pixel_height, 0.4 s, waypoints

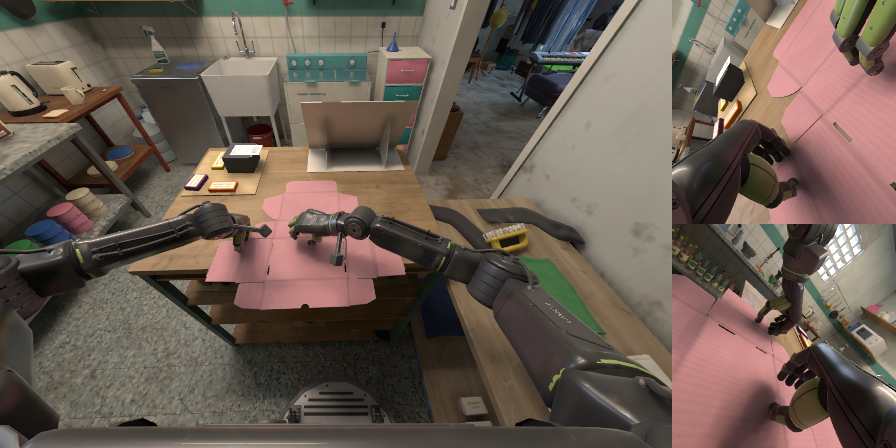R -100 537 423, -31 91 26, -89 -38 25, 32, tips 15 23 124, 21 70 125, 4 70 125, -12 71 122, -27 73 109. L -286 546 411, -23 97 -6, 0 -6 -100, 31, tips 15 -24 124, 21 -71 125, 4 -70 125, -12 -71 122, -28 -72 109. Base. Head 0 48. Camera 564, 0 74 67, 100 0 0

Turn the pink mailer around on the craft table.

R304234043500501500537t500476499i500516500m500516500r500514500l500515500 L239239040498502499494t500496500i501498500m500505500r500505500l500505500 B500500500
